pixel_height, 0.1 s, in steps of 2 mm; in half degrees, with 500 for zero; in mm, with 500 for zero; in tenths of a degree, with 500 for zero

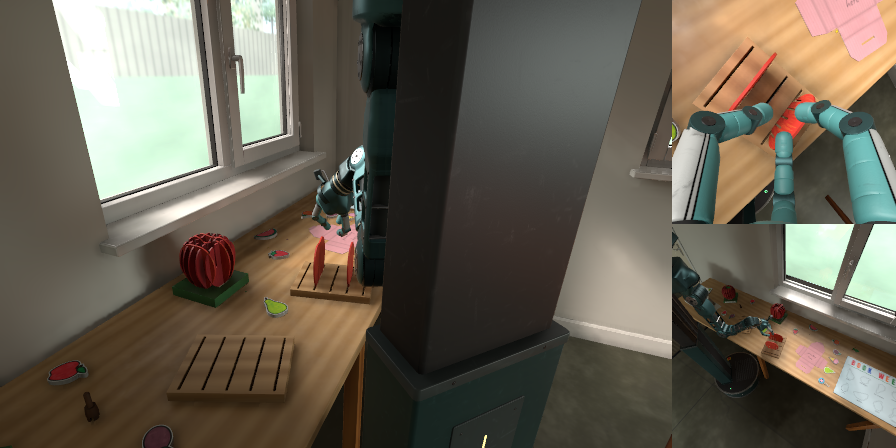R 4 395 952, 0 87 49, 100 -1 2, 26, tips 0 -21 152, 18 11 152, -18 11 152. Base. Camera 1353, 0 38 92, 100 -1 0

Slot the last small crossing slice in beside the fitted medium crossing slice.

R347233466502517501501t500500500i500500500m500500500 B500500500
